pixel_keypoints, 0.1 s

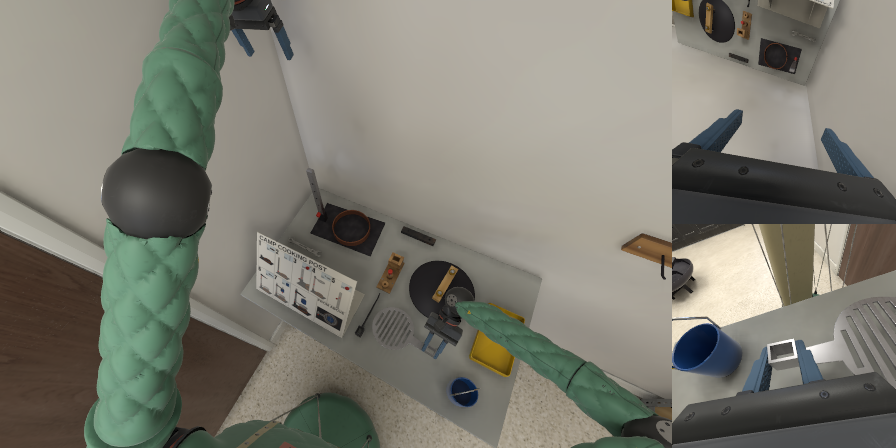R 323 434 1035, -37 89 26, -81 -44 38, 32. L -165 -421 740, 26 39 89, -88 -28 38, 110. Base. Camera 1222, -11 -50 -86

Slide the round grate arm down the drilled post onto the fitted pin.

R606634473587677485582670475 L406166500 B500500500
